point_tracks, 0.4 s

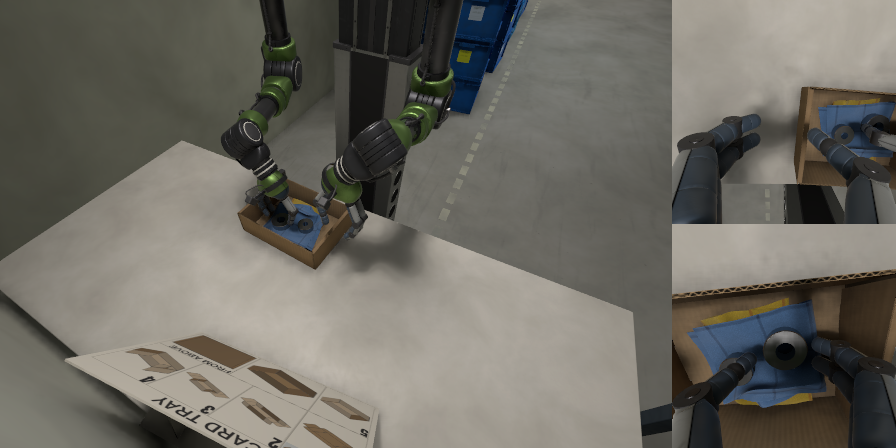R -160 -26 872, 1 66 76, -84 -41 37, 60, tips 0 -39 146, 12 38 146, -12 38 147. L 4 3 714, -6 74 67, -83 -41 37, 51, tips 0 35 146, 12 -33 146, -12 -33 147. Base. Camera 693, -2 -66 -76
0: (271.4, 181.9, 0.782)
1: (289.6, 219.6, 0.858)
2: (267.9, 208.4, 0.887)
3: (0.000, -0.039, 0.146)
4: (0.012, 0.038, 0.146)
5: (-0.012, 0.038, 0.147)
10: (340.6, 181.3, 0.633)
11: (324.4, 218.1, 0.727)
12: (350.0, 230.6, 0.700)
13: (0.000, 0.035, 0.146)
14: (0.012, -0.033, 0.146)
15: (-0.012, -0.033, 0.147)
base: (0.000, 0.000, 0.000)

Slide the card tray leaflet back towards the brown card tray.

0: (268.5, 168.7, 0.749)
1: (287.8, 209.2, 0.825)
2: (265.2, 197.8, 0.855)
3: (0.000, -0.040, 0.145)
5: (-0.012, 0.039, 0.147)
10: (340.6, 181.3, 0.633)
11: (324.3, 218.0, 0.727)
12: (350.0, 230.6, 0.700)
13: (0.000, 0.035, 0.145)
15: (-0.012, -0.034, 0.147)
